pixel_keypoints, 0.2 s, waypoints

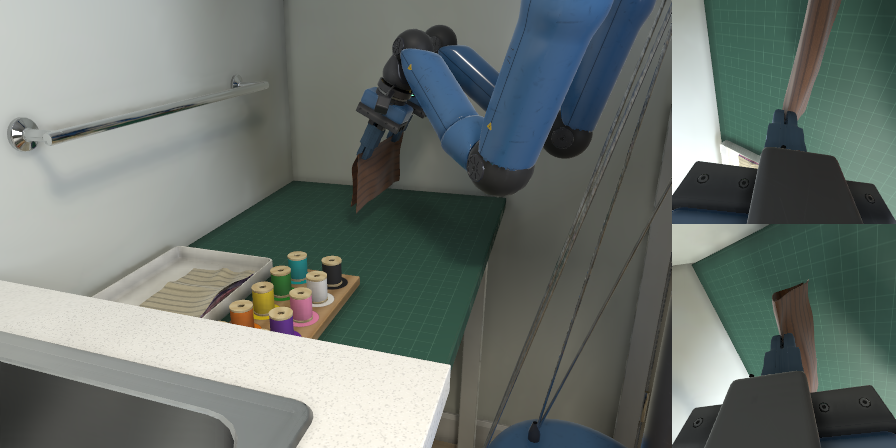R 134 -205 1301, -37 78 50, 81 53 -24, 2. L 61 -149 1164, -37 78 50, 82 53 -23, 2. Base. Camera 437, -3 -94 -35

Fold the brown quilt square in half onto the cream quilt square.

R564297495539366493544370495 L532312496513394495506389493 B500500500
